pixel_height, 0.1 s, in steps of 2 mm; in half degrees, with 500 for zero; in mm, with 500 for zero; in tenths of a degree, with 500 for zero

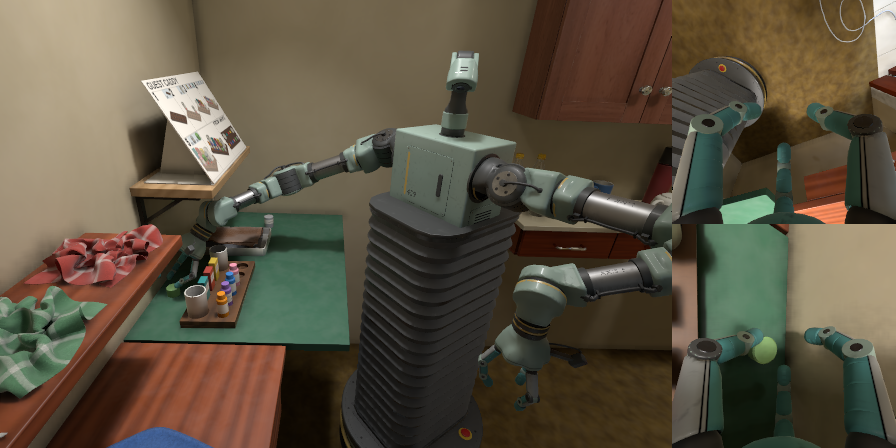R -485 646 951, -52 72 -46, -84 -34 41, 54, tips 0 -35 146, 30 17 147, -30 17 146. L 374 607 538, 0 100 0, 8 0 -100, 60, tips 0 38 146, 33 -19 146, -33 -19 146. Base. Camera 1511, 2 43 90, 100 -4 0

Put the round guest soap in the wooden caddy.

R168279429504501497501t500500500i500500500m500500500 L509386452500500500499t500500500i500500500m500500500 B500500500
